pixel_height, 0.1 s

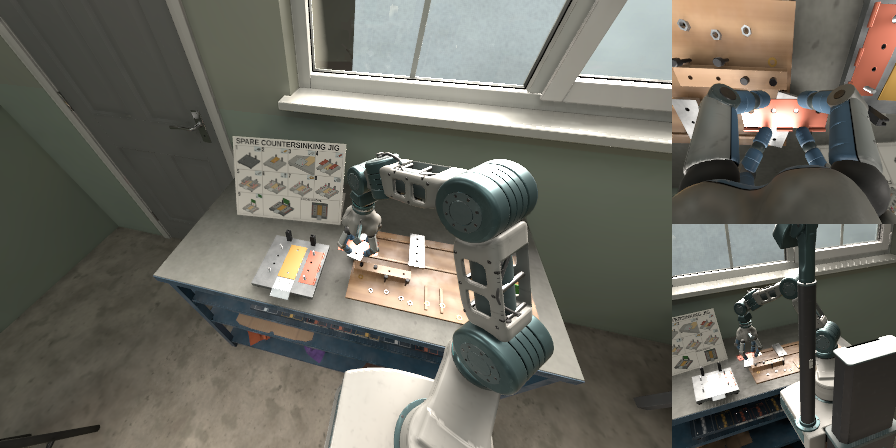R 73 627 480, 0 100 0, -55 0 84, 57, tips 0 -38 157, 37 0 157, 0 38 157, -39 0 157. Base. Camera 729, 0 74 67, 100 0 0

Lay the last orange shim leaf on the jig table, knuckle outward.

R341242107500464500485t500513496i482500494m500481493r519500493 B500500500
